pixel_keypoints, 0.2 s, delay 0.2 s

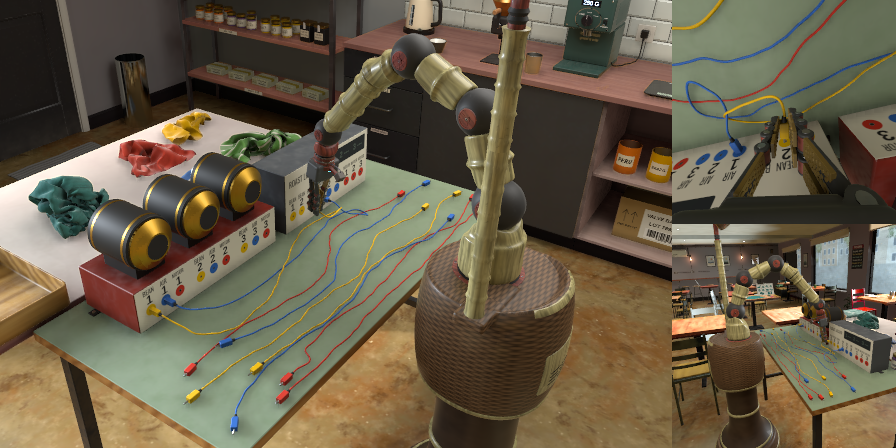R -61 -56 2108, -14 78 61, -73 34 -59, 13. Base. Camera 1135, 1 -86 -51

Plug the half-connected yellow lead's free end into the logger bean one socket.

R476441500472485497468489500
